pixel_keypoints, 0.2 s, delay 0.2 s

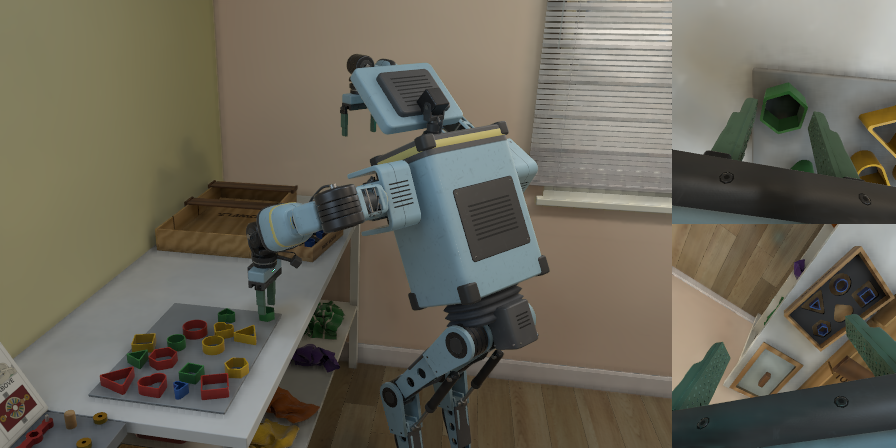R 77 -309 2084, -1 94 35, -80 20 -57, 110. L -187 219 1702, 0 94 34, -33 32 -89, 49. Base. Camera 841, 1 -94 -35

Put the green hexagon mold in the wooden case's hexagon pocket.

R523304500 L429564502425633502435616502 B500500500
